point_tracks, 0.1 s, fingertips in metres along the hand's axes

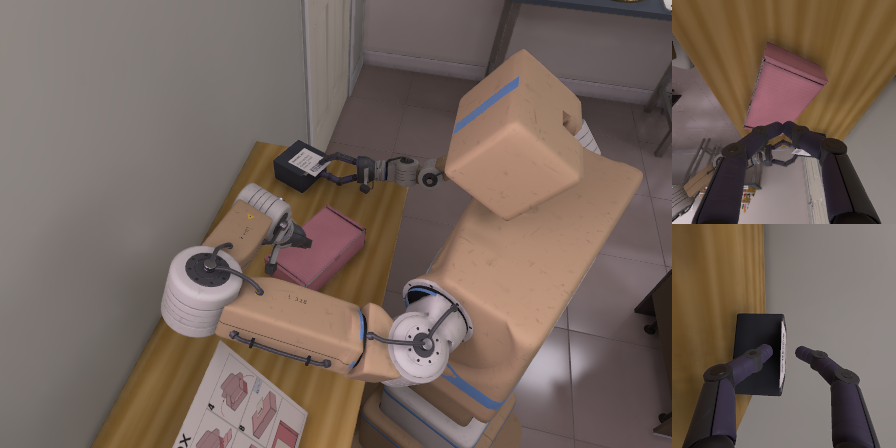R -34 -161 1424, -99 -6 12, -5 -68 -73, 26, tips 0 -22 146, 0 21 146. L -94 42 1097, 11 22 97, -97 -20 15, 0, tips 0 5 146, 0 -8 146. Base. Camera 1067, 1 -64 -77
0: (364.8, 169.2, 1.409)
1: (323.9, 173.3, 1.440)
2: (322.8, 161.2, 1.407)
3 thumb: (0.000, -0.022, 0.146)
4 index: (0.000, 0.021, 0.146)
10: (281.0, 231.1, 0.980)
11: (288.4, 241.0, 1.098)
12: (297.0, 242.8, 1.095)
13 thumb: (0.000, 0.005, 0.146)
14 index: (0.000, -0.008, 0.146)
base: (0.000, 0.000, 0.000)

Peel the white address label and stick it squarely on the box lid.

0: (363.3, 168.4, 1.413)
1: (322.4, 171.2, 1.441)
2: (321.5, 161.9, 1.415)
3 thumb: (0.000, -0.016, 0.146)
4 index: (0.000, 0.016, 0.146)
10: (280.9, 231.2, 0.981)
11: (288.4, 241.0, 1.099)
12: (296.9, 242.8, 1.096)
13 thumb: (0.000, 0.003, 0.145)
14 index: (0.000, -0.003, 0.144)
